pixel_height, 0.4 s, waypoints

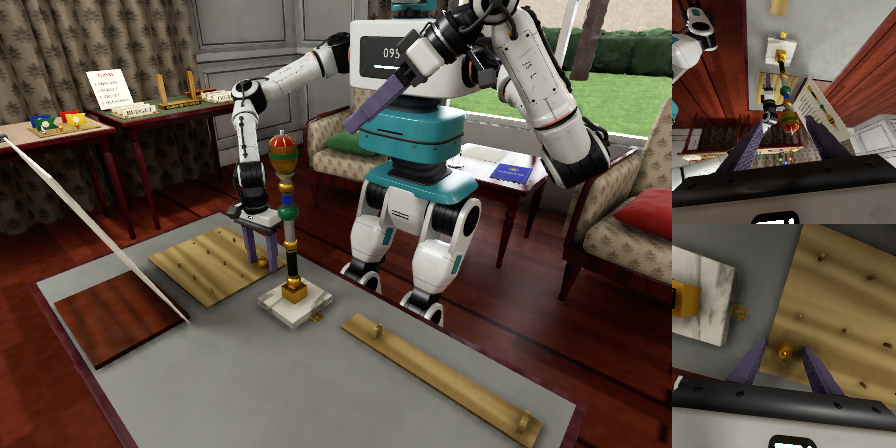R -209 588 865, 0 100 1, -84 0 54, 66. L 43 153 671, -67 69 28, -38 0 -92, 80. Camera 604, -1 48 88, 100 1 0

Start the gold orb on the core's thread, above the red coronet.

R262261017500499500456 L360117452
